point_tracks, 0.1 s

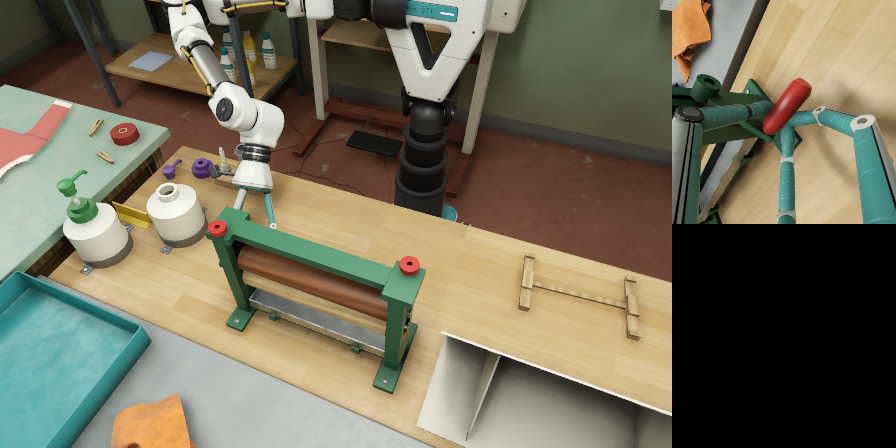R -201 68 989, -15 99 6, 32 -1 95, 13, tips 0 -19 198, 2 9 195, -5 8 197. Base. Camera 830, -5 -66 -75
0: (249.4, 199.3, 0.982)
1: (238.0, 255.0, 0.974)
2: (245.7, 253.9, 1.005)
3: (0.000, -0.019, 0.198)
4: (0.002, 0.009, 0.195)
5: (-0.005, 0.008, 0.197)
base: (0.000, 0.000, 0.000)

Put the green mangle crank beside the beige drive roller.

0: (250.1, 199.3, 0.979)
1: (237.8, 255.3, 0.967)
2: (247.2, 253.9, 1.006)
3: (0.000, 0.009, 0.187)
4: (-0.018, -0.011, 0.182)
5: (0.022, -0.012, 0.181)
